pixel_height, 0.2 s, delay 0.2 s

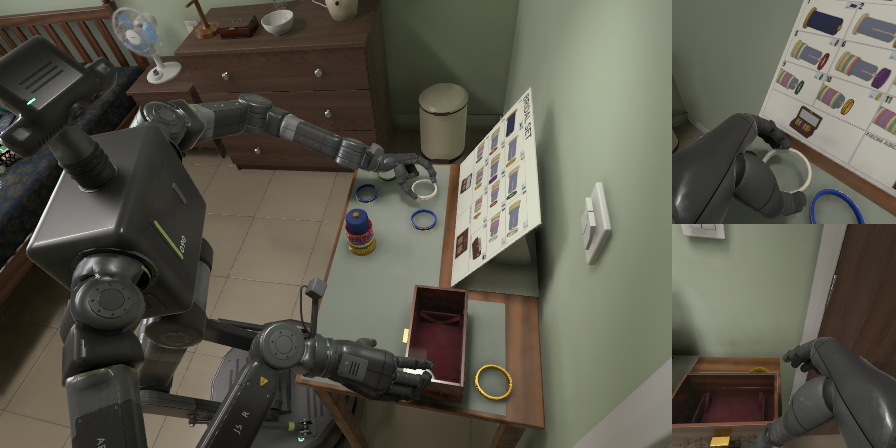R -23 713 286, 41 82 39, 82 -15 -55, 94, tips 15 -8 124, 21 101 126, 4 102 126, -12 102 122, -28 101 104. L 85 864 818, 49 72 -49, -76 8 -64, 59, tips 15 -9 124, 24 -79 126, 6 -88 126, -10 -40 59, -21 -40 53. Camera 915, -14 76 63, 98 18 0

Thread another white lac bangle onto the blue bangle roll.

R396355201500500500499t500500500i500500500m500500500r500500500l500499501 L401181122500512500487t500498500i500497500m500504500r500500503l501501502
